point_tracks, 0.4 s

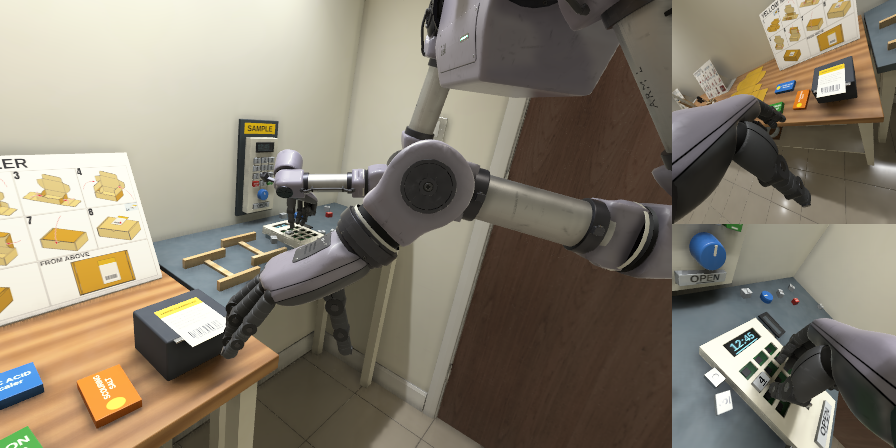R -126 -4 1131, -13 94 32, 40 -25 88, 30, tips 16 25 125, 22 69 125, 5 69 125, -11 40 66, -27 37 59. L -48 127 398, -13 94 32, 99 14 1, 96, tips 15 12 123, 26 -105 124, 5 -106 125, -16 -106 122, -40 -102 103. Base. Camera 443, 13 -94 -32
0: (298.9, 185.0, 1.092)
1: (291.3, 223.7, 1.109)
2: (299.1, 219.9, 1.152)
3: (0.016, 0.025, 0.125)
4: (0.022, 0.069, 0.125)
5: (0.005, 0.069, 0.125)
6: (-0.011, 0.040, 0.066)
7: (-0.027, 0.037, 0.059)
10: (303.2, 237.6, 0.359)
11: (343.6, 344.0, 0.398)
12: (240.5, 329.9, 0.397)
13: (0.015, 0.012, 0.123)
14: (0.026, -0.105, 0.124)
15: (0.005, -0.106, 0.125)
16: (-0.016, -0.106, 0.122)
17: (-0.040, -0.102, 0.103)
base: (0.000, 0.000, 0.000)

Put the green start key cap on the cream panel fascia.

0: (301.8, 187.9, 1.062)
1: (299.4, 228.5, 1.079)
2: (296.8, 222.7, 1.124)
3: (0.015, 0.024, 0.124)
4: (0.023, 0.069, 0.125)
6: (-0.011, 0.040, 0.065)
7: (-0.027, 0.038, 0.059)
10: (303.4, 237.8, 0.359)
11: (343.8, 344.1, 0.398)
12: (240.7, 330.2, 0.397)
